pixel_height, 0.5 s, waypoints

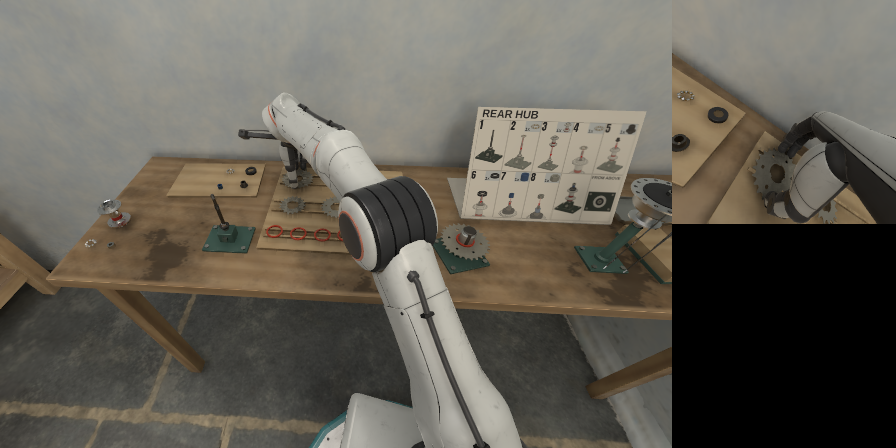R -124 565 757, 0 100 1, 7 -1 100, 74, tips 21 20 176, 34 113 178, 9 117 178, -14 60 81, -31 59 74. Base. Camera 604, 0 73 69, 100 0 0

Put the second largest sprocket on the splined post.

R297167064500500500485t502520497i499492499m500489498r500501499l501500499 B500500500
